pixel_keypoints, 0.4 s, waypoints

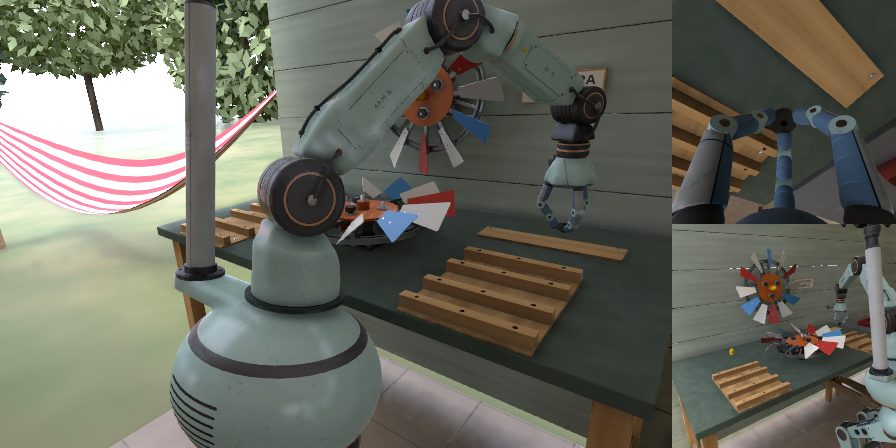R 504 0 904, 7 95 31, 81 12 -57, 22, tips 0 -19 146, 16 10 145, -15 10 145. Base. Camera 390, -6 -95 -31

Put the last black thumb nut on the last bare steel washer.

R719363491707447478720445504t500528483i469479476m530480476 B500500500
